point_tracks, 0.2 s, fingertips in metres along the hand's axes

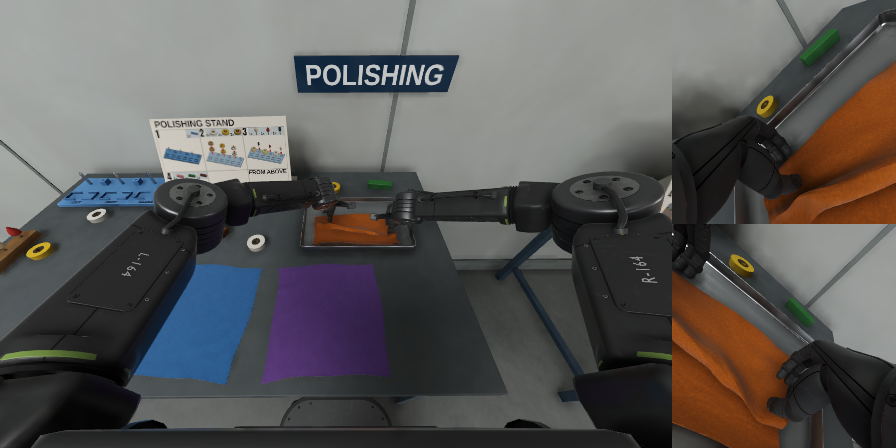R 172 10 725, 0 68 74, 13 -73 67, 25, tips 12 20 104, 18 57 105, 3 58 105, -11 58 102, -24 60 92. L -19 -29 761, 0 68 74, -4 74 -68, 28, tips 13 -19 104, 18 -59 105, 3 -59 105, -11 -59 102, -23 -61 92. Base. Head 0 48. Camera 565, 0 -67 -75
0: (395.6, 197.9, 0.637)
1: (388.3, 231.2, 0.710)
2: (387.9, 221.0, 0.740)
3 thumb: (0.012, 0.020, 0.104)
4 index: (0.018, 0.057, 0.105)
5 middle: (0.003, 0.058, 0.105)
6 ring: (-0.011, 0.058, 0.102)
7 little: (-0.024, 0.060, 0.092)
10: (328.5, 186.3, 0.672)
11: (329.0, 219.6, 0.745)
12: (329.8, 209.6, 0.777)
13 thumb: (0.013, -0.019, 0.104)
14 index: (0.018, -0.059, 0.105)
15 middle: (0.003, -0.059, 0.105)
16 ring: (-0.011, -0.059, 0.102)
17 little: (-0.023, -0.061, 0.092)
base: (0.000, 0.000, 0.000)
head: (-0.001, 0.838)

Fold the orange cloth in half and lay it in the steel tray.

0: (395.3, 199.2, 0.636)
1: (388.3, 233.7, 0.706)
2: (387.7, 220.7, 0.744)
3 thumb: (0.013, 0.012, 0.104)
4 index: (0.018, 0.059, 0.105)
5 middle: (0.003, 0.064, 0.105)
6 ring: (-0.011, 0.060, 0.102)
7 little: (-0.023, 0.061, 0.091)
10: (328.5, 187.1, 0.671)
11: (328.9, 221.5, 0.740)
12: (329.8, 209.1, 0.779)
13 thumb: (0.013, -0.011, 0.104)
14 index: (0.018, -0.062, 0.105)
15 middle: (0.003, -0.062, 0.105)
16 ring: (-0.011, -0.061, 0.102)
17 little: (-0.023, -0.064, 0.092)
